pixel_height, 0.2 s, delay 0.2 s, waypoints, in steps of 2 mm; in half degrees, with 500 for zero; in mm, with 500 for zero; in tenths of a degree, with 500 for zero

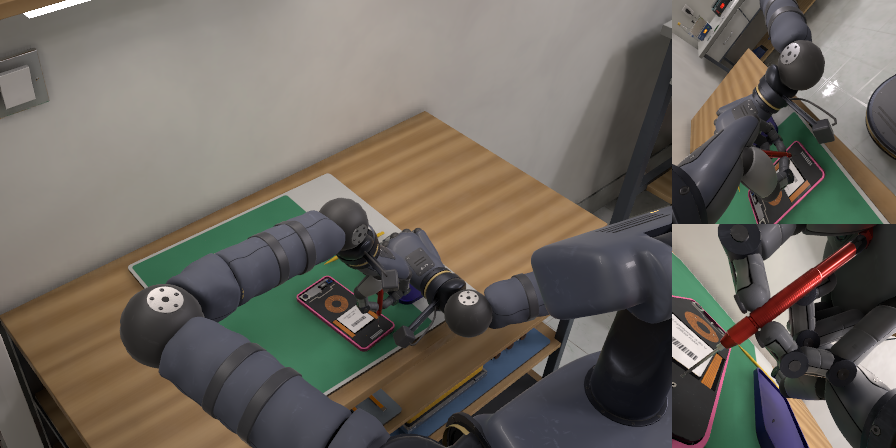R 108 961 1012, -26 64 73, -52 -72 45, 0, tips 35 65 102, 21 42 64, 5 40 64, -10 38 59, -22 38 55. L 88 944 869, -17 98 -5, -83 -17 -54, 0, tips 17 -36 107, 19 -57 107, 7 -45 63, -10 -43 56, -22 -42 51. Base. Camera 1796, 2 66 75, 100 -2 0

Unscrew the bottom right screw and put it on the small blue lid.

R384254418500499500500t500500500i500500501m500500500r500500500l500500500 L377307427499529501500t500494497i501506497m499500500r500500500l500500500 B500500499
